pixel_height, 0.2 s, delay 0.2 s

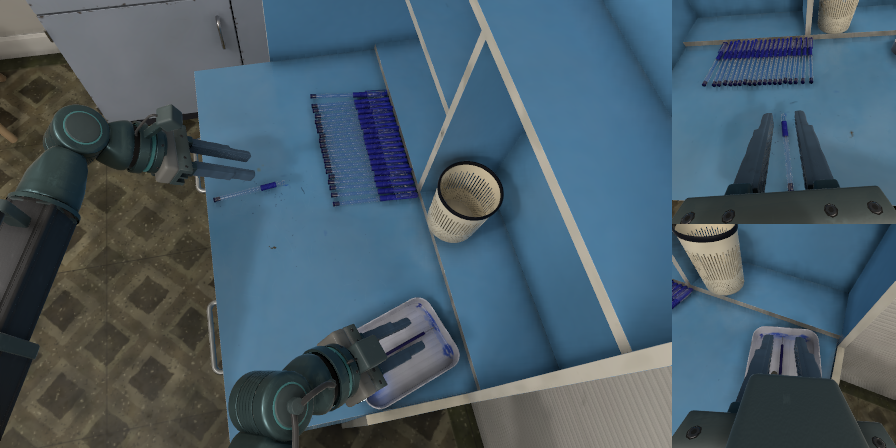R 123 639 118, 71 59 39, 48 1 -88, 24. L -122 642 386, 77 60 21, 27 0 -96, 25. Camera 736, 3 91 41, 100 -4 0

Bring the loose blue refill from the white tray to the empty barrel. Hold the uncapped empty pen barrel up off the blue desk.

R402341059501500498500 L246176056501500498500
